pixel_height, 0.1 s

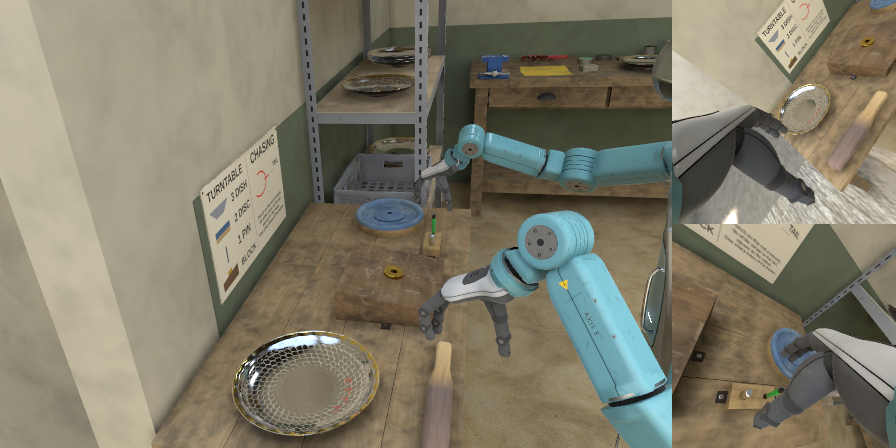R 237 645 1405, 0 100 0, -72 0 69, 90, tips 15 -7 124, 24 96 126, 6 101 125. L 161 514 634, 0 100 0, 87 0 -50, 90, tips 15 7 124, 24 -96 126, 6 -100 125. Base. Camera 811, -3 44 90, 100 6 0

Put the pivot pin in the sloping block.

R432210137500500500480t500513500i500490500m500488500 L466337296500500500480t500487500i500510499m500512500
